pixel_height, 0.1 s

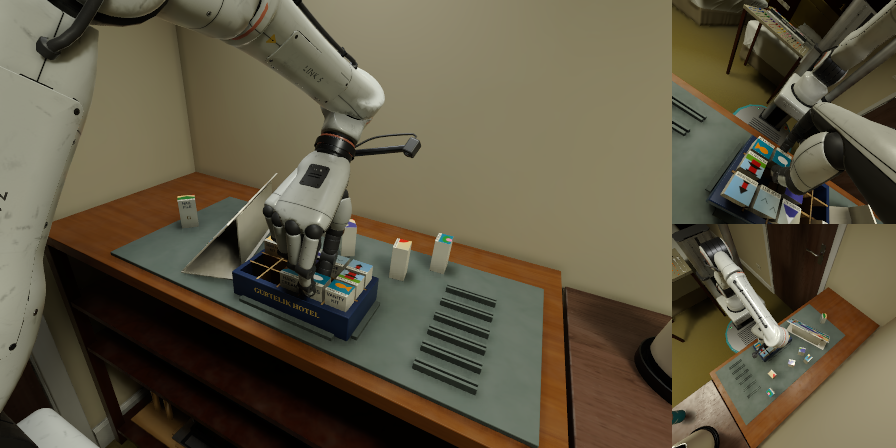R -14 346 477, -1 100 0, -46 0 -89, 13, tips 21 43 176, 22 90 178, 10 64 89, -14 61 79, -31 59 72. Base. Camera 436, 2 46 89, 100 -5 0

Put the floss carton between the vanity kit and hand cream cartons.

R316278088500500500501t500499500i500501500m500500500r500500500l501500501 B500500500
